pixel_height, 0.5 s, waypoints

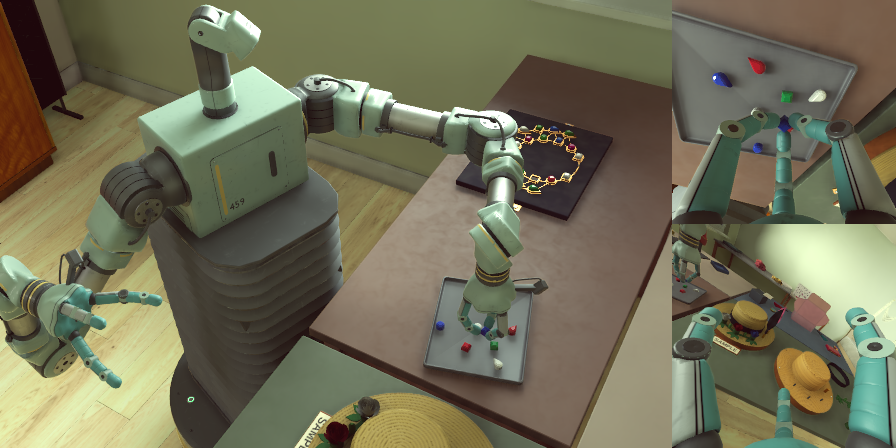R -389 929 764, 90 7 -44, -44 -5 -90, 142, tips 0 -82 147, 71 41 147, -71 41 147. L 221 1164 940, 0 100 0, 48 0 -88, 14, tips 0 15 146, 12 -7 146, -13 -8 146. Base. Camera 1222, -4 68 73, 100 6 0

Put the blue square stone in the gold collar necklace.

R122333293500500500500 L506256065500489500487t500495498i494503497m507504497 B500500500
